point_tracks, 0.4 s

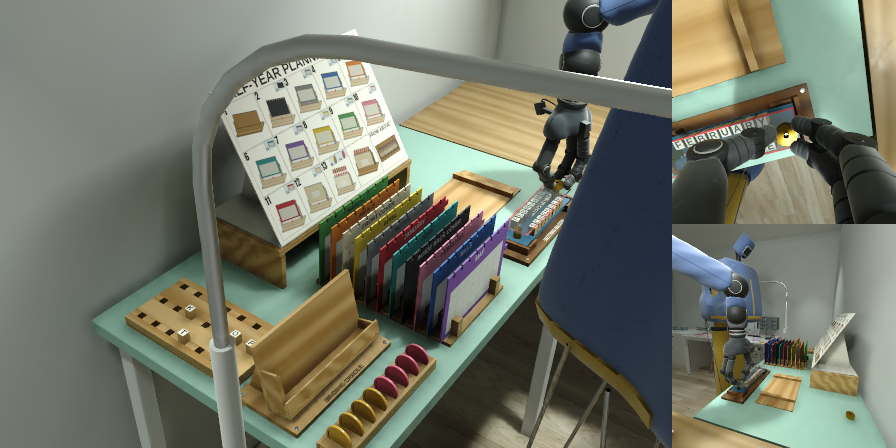R 475 -95 1547, 0 83 55, 84 -30 45, 15, tips 0 -20 176, 15 17 177, -15 18 178. Base. Camera 856, 0 -83 -56
0: (565.8, 128.3, 1.481)
1: (550.0, 181.1, 1.539)
2: (561.6, 176.7, 1.555)
3: (0.000, -0.020, 0.176)
4: (0.015, 0.017, 0.177)
5: (-0.015, 0.018, 0.178)
base: (0.000, 0.000, 0.000)

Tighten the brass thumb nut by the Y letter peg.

0: (565.6, 127.9, 1.482)
1: (550.6, 178.1, 1.550)
2: (560.2, 178.8, 1.547)
3: (0.000, -0.001, 0.168)
4: (0.015, 0.005, 0.172)
5: (-0.015, 0.002, 0.172)
